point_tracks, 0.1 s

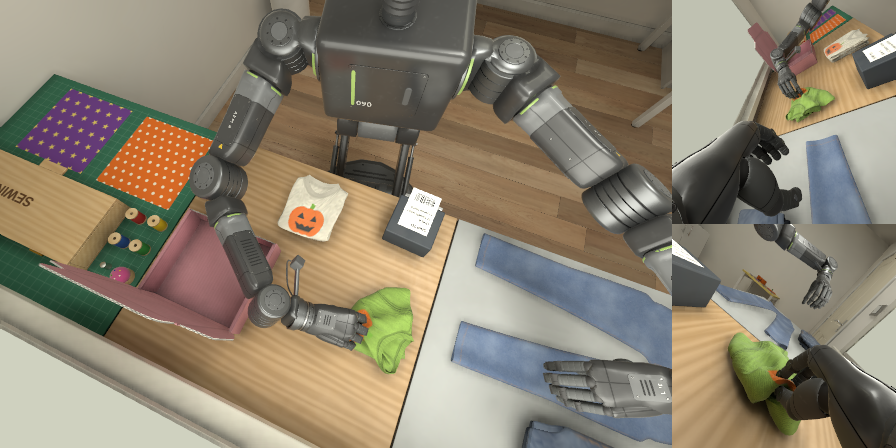R 47 234 709, 43 43 79, 87 2 -49, 0, tips 19 50 120, 26 60 127, 3 51 124, -13 49 121, -28 51 109. L 415 262 544, -13 36 92, 99 6 12, 47, tips 15 -16 125, 21 -77 126, 4 -78 125, -13 -78 122, -27 -80 110. Base. Camera 779, -1 -37 -93
0: (332.4, 313.5, 0.613)
1: (351.1, 322.4, 0.713)
2: (358.9, 324.0, 0.704)
3: (0.019, 0.050, 0.120)
4: (0.026, 0.060, 0.127)
5: (0.003, 0.051, 0.124)
6: (-0.013, 0.049, 0.121)
7: (-0.028, 0.051, 0.109)
10: (636.5, 376.4, 0.433)
11: (583.1, 369.3, 0.548)
12: (549.4, 369.1, 0.540)
13: (0.015, -0.016, 0.125)
14: (0.021, -0.077, 0.126)
15: (0.004, -0.078, 0.125)
16: (-0.013, -0.078, 0.122)
17: (-0.027, -0.080, 0.110)
base: (0.000, 0.000, 0.000)

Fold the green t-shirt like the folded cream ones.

0: (332.9, 313.7, 0.616)
1: (349.4, 322.2, 0.719)
2: (357.2, 323.8, 0.710)
3: (0.016, 0.050, 0.120)
4: (0.021, 0.048, 0.123)
5: (0.004, 0.052, 0.124)
6: (-0.013, 0.055, 0.121)
7: (-0.028, 0.056, 0.109)
10: (636.6, 376.5, 0.433)
11: (583.2, 369.4, 0.548)
12: (549.4, 369.2, 0.540)
17: (-0.027, -0.079, 0.110)
